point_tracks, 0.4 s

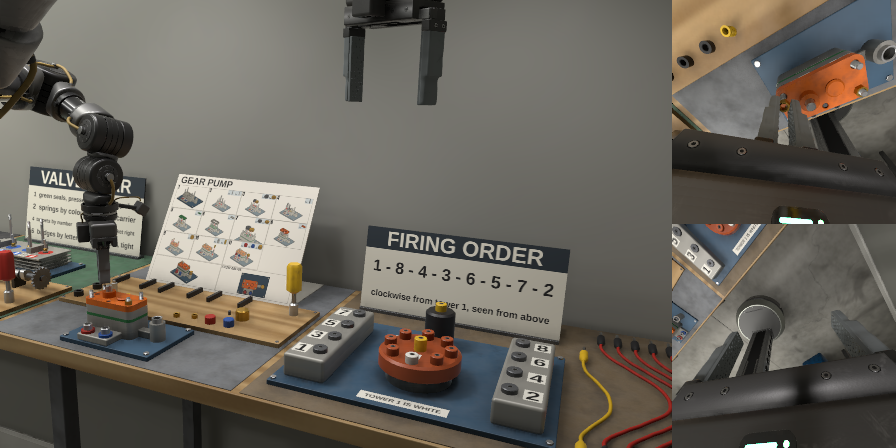R 58 -148 665, -3 98 22, 61 19 -77, 110. L -474 106 1210, -3 98 22, 46 21 -87, 12. Camera 484, 3 -98 -22
0: (392.8, -22.3, 0.639)
1: (350.5, 90.4, 0.714)
2: (429.6, 92.8, 0.615)
10: (99.7, 217.5, 1.184)
11: (104.0, 277.2, 1.196)
12: (102.2, 272.7, 1.224)

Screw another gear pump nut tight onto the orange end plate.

0: (392.8, -22.3, 0.639)
1: (350.5, 90.5, 0.715)
2: (429.6, 92.8, 0.615)
10: (100.0, 220.1, 1.186)
11: (103.9, 278.8, 1.204)
12: (102.8, 276.0, 1.221)
